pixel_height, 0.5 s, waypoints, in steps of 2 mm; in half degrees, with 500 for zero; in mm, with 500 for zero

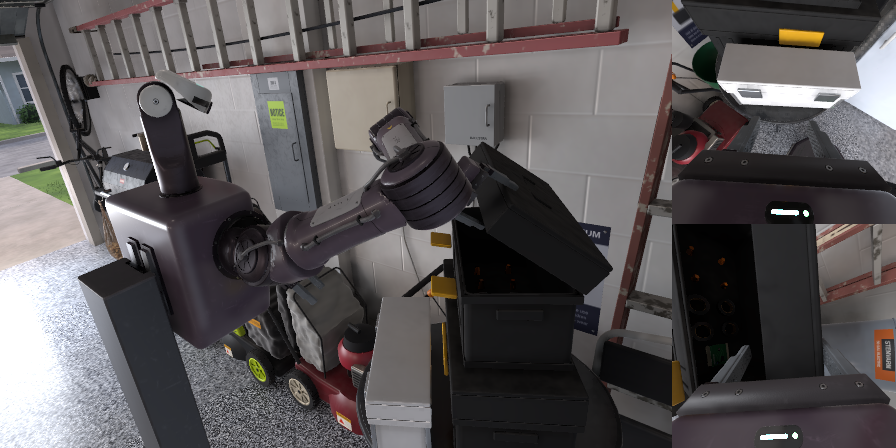R 290 359 863, 80 58 16, 60 -79 -11, 96. L -136 633 1046, 63 77 -14, -22 0 -97, 68. Camera 1749, -5 38 92, 99 12 0

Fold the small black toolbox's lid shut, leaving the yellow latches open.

R472234661498498487499 L315291558
